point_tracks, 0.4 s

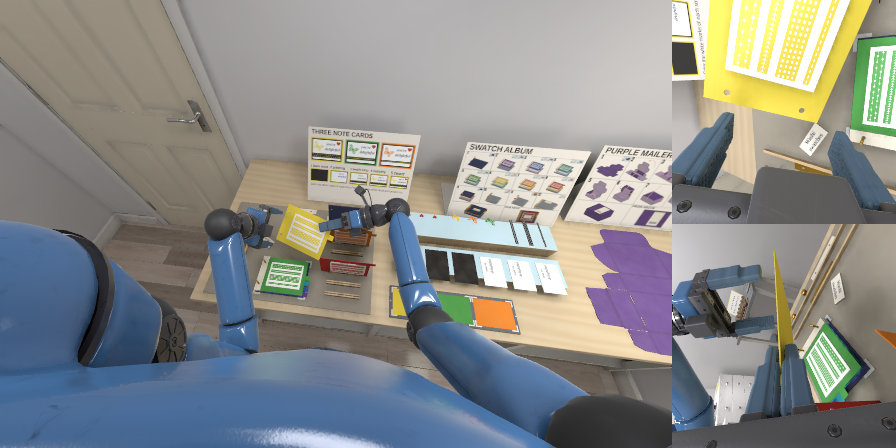R -38 10 769, -95 21 25, 26 1 97, 5. L -199 11 779, 25 4 97, -30 95 4, 94. Base. Head 11 57. Camera 860, 0 -54 -84
0: (360.6, 217.7, 0.739)
1: (321.6, 226.1, 0.757)
2: (324.1, 226.1, 0.781)
10: (248.8, 225.2, 0.663)
11: (266.0, 243.7, 0.781)
12: (276.6, 209.1, 0.777)
base: (0.000, 0.000, 0.000)
head: (0.199, 0.999)

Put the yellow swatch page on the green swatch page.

0: (341.4, 215.5, 0.753)
1: (303.8, 223.6, 0.773)
2: (306.2, 223.7, 0.793)
10: (248.3, 224.5, 0.657)
11: (265.3, 241.7, 0.778)
12: (278.2, 208.0, 0.768)
head: (0.198, 0.999)
